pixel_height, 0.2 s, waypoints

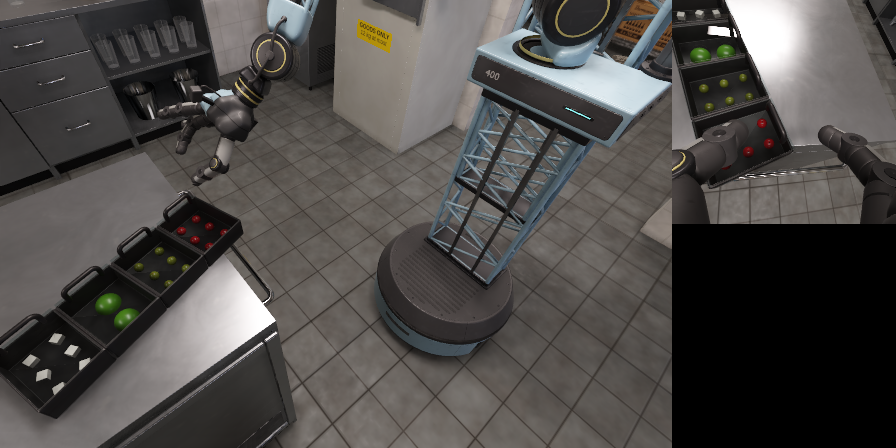R -291 492 593, -68 66 -31, -53 -16 83, 70, tips 0 -48 176, 30 125 157, 0 45 178, -30 125 157. Camera 679, 3 76 65, 100 -4 0

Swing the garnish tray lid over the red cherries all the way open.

R188162179503489501500t500500500i500500499m500501500r500500499
